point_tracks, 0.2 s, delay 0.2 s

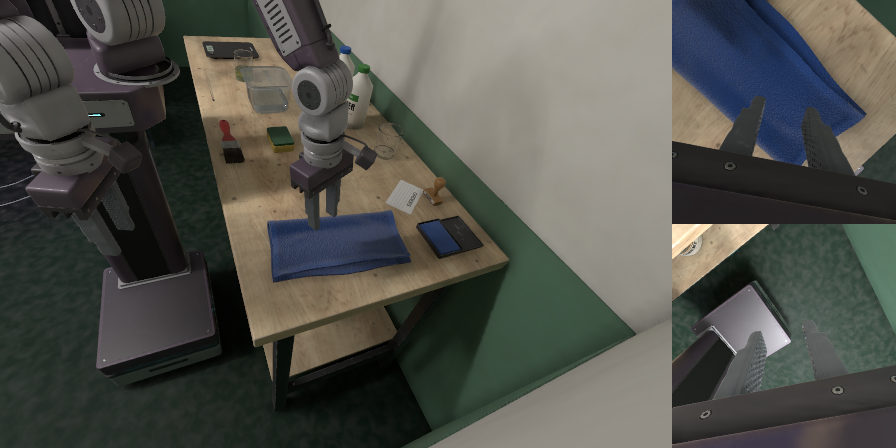R -344 17 489, -14 67 73, 2 74 -67, 40. L -27 -16 630, -3 68 74, -68 52 -51, 40. Camera 574, 15 -67 -73
0: (81.3, 174.5, 0.401)
1: (124.2, 220.1, 0.509)
2: (106.9, 249.3, 0.469)
10: (321.9, 167.1, 0.541)
11: (311.1, 222.7, 0.614)
12: (332.1, 207.6, 0.645)

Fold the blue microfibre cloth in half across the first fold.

0: (82.3, 175.2, 0.402)
1: (124.5, 220.6, 0.510)
2: (107.2, 249.7, 0.470)
10: (286.7, 179.0, 0.545)
11: (278.1, 229.2, 0.625)
12: (305.0, 218.6, 0.646)
